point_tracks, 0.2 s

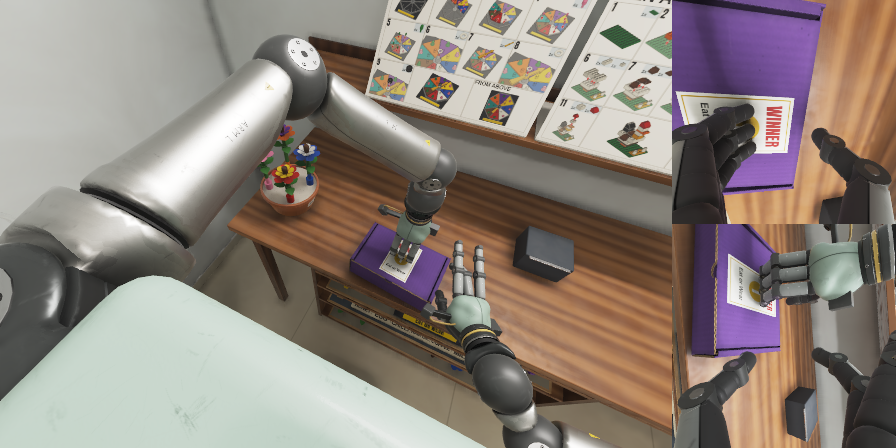R 249 131 618, 2 -45 89, 23 -87 -44, 59, tips 0 -39 145, 23 102 129, 0 38 147, -23 101 131. L 202 51 762, 9 48 87, 52 -77 37, 60, tips 0 39 145, 23 -39 146, 0 -39 146, -23 -38 147. Base. Camera 1500, 0 -58 -81
0: (468.4, 322.9, 0.511)
1: (439.2, 295.0, 0.636)
2: (453.6, 267.5, 0.601)
3: (0.000, -0.039, 0.145)
4: (0.023, 0.102, 0.129)
5: (0.000, 0.038, 0.147)
6: (-0.023, 0.101, 0.131)
10: (415.4, 220.0, 0.657)
11: (414.4, 230.1, 0.777)
12: (401.9, 253.1, 0.747)
13: (0.000, 0.039, 0.145)
14: (0.023, -0.039, 0.146)
15: (0.000, -0.039, 0.146)
16: (-0.023, -0.038, 0.147)
base: (0.000, 0.000, 0.000)

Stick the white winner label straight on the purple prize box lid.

0: (483.6, 326.9, 0.504)
1: (451.7, 298.4, 0.629)
2: (465.3, 270.1, 0.594)
4: (0.023, 0.102, 0.130)
6: (-0.023, 0.103, 0.128)
10: (415.0, 220.9, 0.660)
11: (414.1, 230.8, 0.779)
12: (401.7, 253.8, 0.749)
13: (0.000, 0.040, 0.145)
14: (0.023, -0.038, 0.146)
15: (0.000, -0.039, 0.147)
